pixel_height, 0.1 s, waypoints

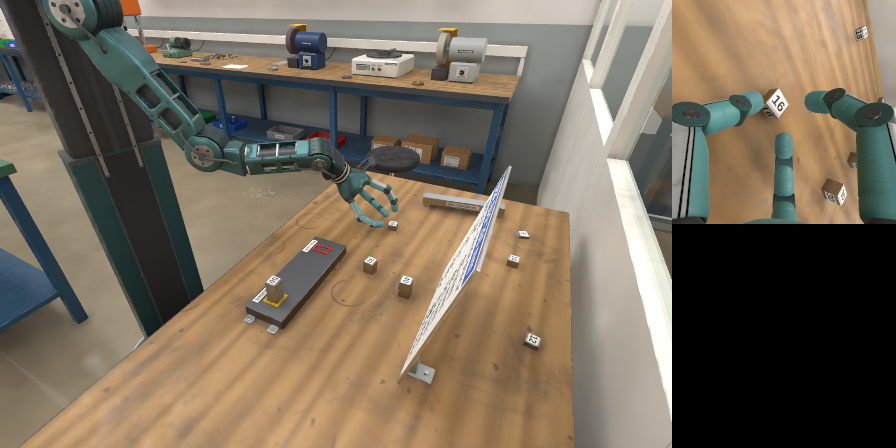R 125 499 811, 73 61 -29, -3 -40 -92, 43, tips 0 -30 152, 26 15 153, -26 15 153. Base. Camera 540, -1 55 84, 100 1 0

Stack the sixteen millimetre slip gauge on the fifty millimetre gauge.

R393220024500500500501t500500500i500500500m500500500
